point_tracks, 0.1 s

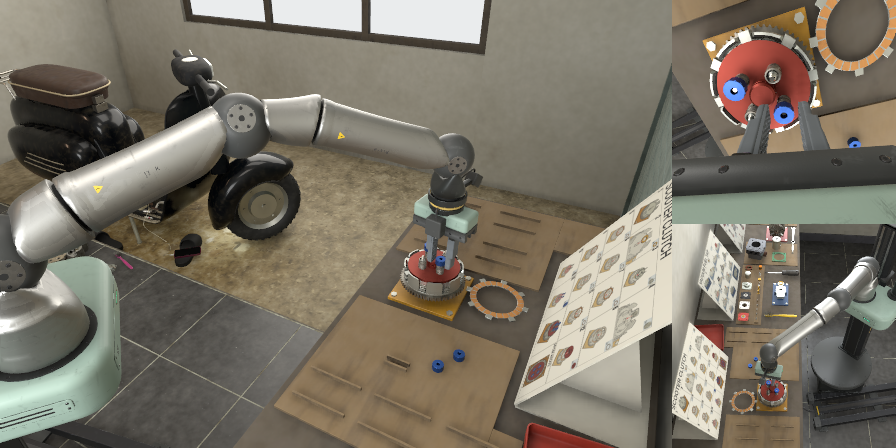R 207 68 1005, 3 83 56, 76 34 -55, 29. Base. Camera 1506, -3 -83 -56
0: (445.3, 205.7, 0.938)
1: (429.1, 252.8, 1.018)
2: (450.8, 262.1, 0.991)
base: (0.000, 0.000, 0.000)

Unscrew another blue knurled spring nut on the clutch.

0: (445.3, 205.7, 0.938)
1: (431.4, 251.3, 1.022)
2: (448.5, 263.7, 0.988)
